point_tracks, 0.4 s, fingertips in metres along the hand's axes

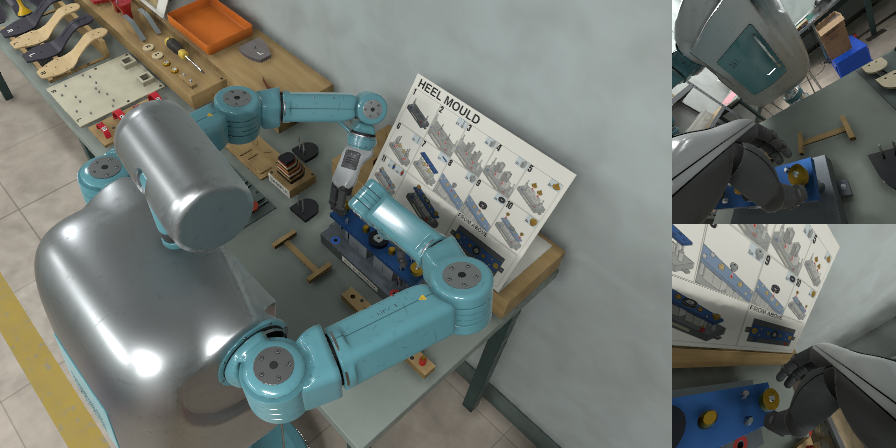R 173 82 1271, 1 63 77, 99 9 -8, 44, tips 12 18 124, 24 76 125, 7 77 125. L 20 -56 1385, 1 63 78, 38 -72 58, 43, tips 17 -19 124, 24 -76 126, 6 -77 125. Base. Camera 1176, -1 -63 -78
0: (423.3, 225.9, 1.178)
1: (401.9, 260.3, 1.274)
2: (432.3, 263.2, 1.269)
3 thumb: (0.012, 0.018, 0.124)
4 index: (0.024, 0.076, 0.125)
5 middle: (0.007, 0.077, 0.125)
10: (343.9, 161.7, 1.292)
11: (348.7, 189.3, 1.404)
12: (338.6, 208.4, 1.367)
13 thumb: (0.017, -0.019, 0.124)
14 index: (0.024, -0.076, 0.126)
15 middle: (0.006, -0.077, 0.125)
base: (0.000, 0.000, 0.000)

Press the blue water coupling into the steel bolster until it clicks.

0: (430.8, 219.8, 1.124)
1: (409.0, 261.5, 1.211)
2: (437.9, 253.7, 1.224)
3 thumb: (0.015, 0.018, 0.124)
5 middle: (0.007, 0.076, 0.125)
10: (354.3, 179.2, 1.243)
11: (357.6, 205.9, 1.355)
12: (353.4, 227.8, 1.316)
13 thumb: (0.016, -0.018, 0.124)
14 index: (0.024, -0.076, 0.125)
15 middle: (0.006, -0.076, 0.125)
